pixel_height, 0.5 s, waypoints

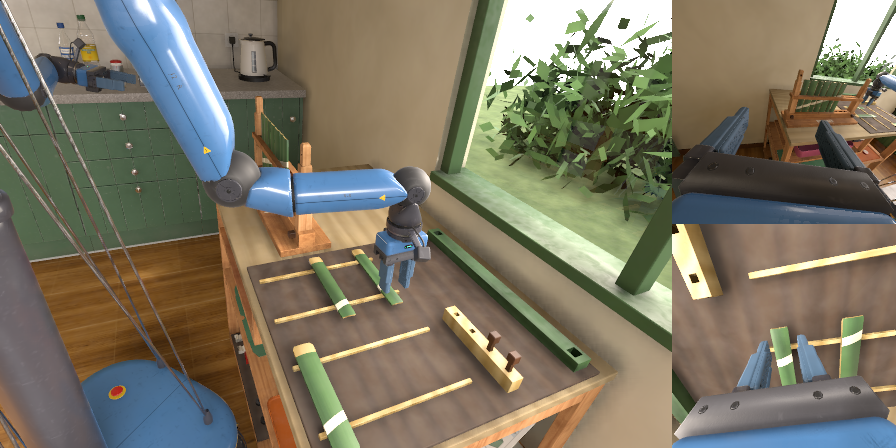R 163 523 640, 2 100 -3, -91 0 -42, 38. L -645 295 1277, 98 14 10, 11 0 -99, 94. Base. Camera 589, 4 52 86, 100 -7 0

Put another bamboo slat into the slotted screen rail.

R397284062503503501500 L125081294 B500500500
